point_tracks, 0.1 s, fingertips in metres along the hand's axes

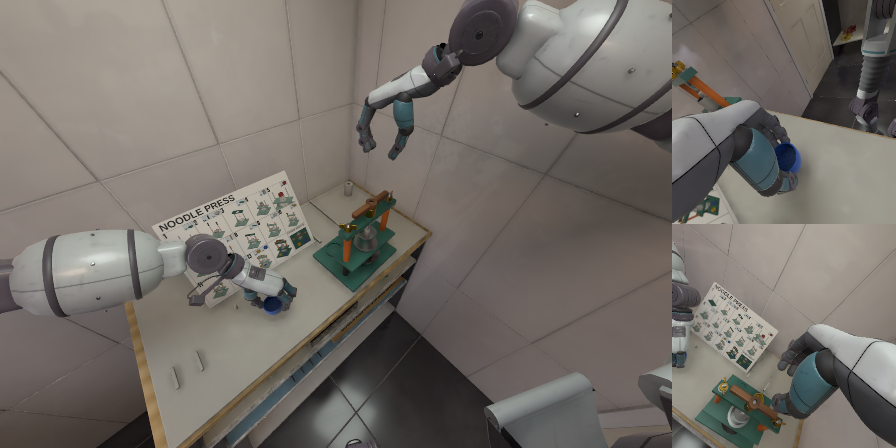R 105 -178 525, -2 70 72, -76 -48 44, 42, tips 21 27 153, 34 89 155, 9 90 155. L -186 233 667, -1 70 71, -100 3 -5, 49, tips 22 -22 153, 34 -91 155, 9 -91 154. Base. Head -15 46. Camera 1539, 0 -70 -72
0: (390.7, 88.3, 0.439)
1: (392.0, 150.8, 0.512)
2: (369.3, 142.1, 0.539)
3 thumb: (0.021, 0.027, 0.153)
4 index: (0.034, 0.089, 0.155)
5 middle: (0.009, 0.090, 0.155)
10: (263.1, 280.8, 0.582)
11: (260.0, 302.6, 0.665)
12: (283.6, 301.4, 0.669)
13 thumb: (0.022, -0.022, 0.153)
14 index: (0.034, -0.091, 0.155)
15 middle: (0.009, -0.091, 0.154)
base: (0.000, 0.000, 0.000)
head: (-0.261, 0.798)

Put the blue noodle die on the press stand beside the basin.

0: (390.7, 88.2, 0.440)
1: (392.0, 150.6, 0.512)
2: (369.3, 141.9, 0.540)
3 thumb: (0.020, 0.027, 0.153)
5 middle: (0.010, 0.090, 0.154)
10: (273.5, 263.6, 0.610)
11: (271.7, 287.5, 0.691)
12: (289.6, 284.7, 0.699)
13 thumb: (0.023, -0.037, 0.151)
14 index: (0.033, -0.084, 0.154)
15 middle: (0.009, -0.084, 0.153)
